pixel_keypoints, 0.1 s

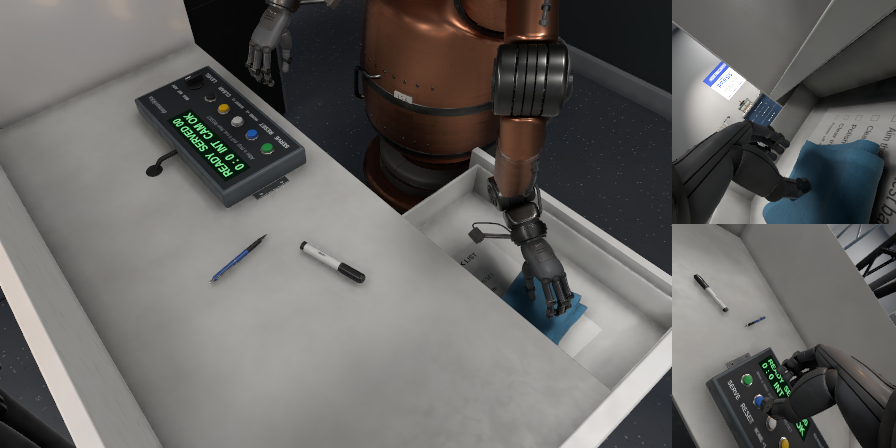R -111 -284 1027, 5 64 77, -60 63 -49, 35, tips 13 16 104, 18 63 106, 3 64 105, -11 64 102. L 375 145 992, 19 88 44, -28 -38 88, 46, tips 13 -10 104, 18 -69 105, 4 -69 105, -10 -68 102. Camera 1542, -5 -64 -77

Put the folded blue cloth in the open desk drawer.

R431185500t500500500i500501499m500500500r500500500 L703531497694603496715629501t500500500i500500500m500501500r500500500
